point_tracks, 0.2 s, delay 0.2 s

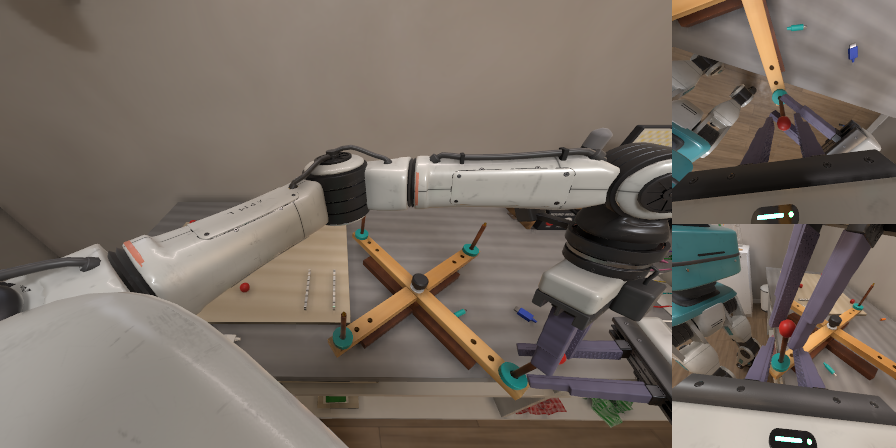R 312 224 356, -86 22 46, 24 -63 74, 35. L 315 189 324, 11 89 44, 90 -29 34, 38. Base. Head 36 40. Camera 529, 0 -76 -64
0: (643.5, 369.9, 0.301)
1: (538.3, 383.8, 0.336)
2: (524.1, 346.2, 0.377)
10: (584.2, 291.2, 0.271)
11: (563.6, 344.2, 0.334)
12: (541.0, 363.6, 0.315)
base: (0.000, 0.000, 0.000)
head: (0.620, 0.700)

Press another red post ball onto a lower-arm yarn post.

0: (698.7, 369.6, 0.276)
1: (578.9, 384.6, 0.311)
2: (559.0, 344.3, 0.352)
10: (573.8, 265.4, 0.258)
11: (554.7, 326.5, 0.320)
12: (529.3, 344.5, 0.301)
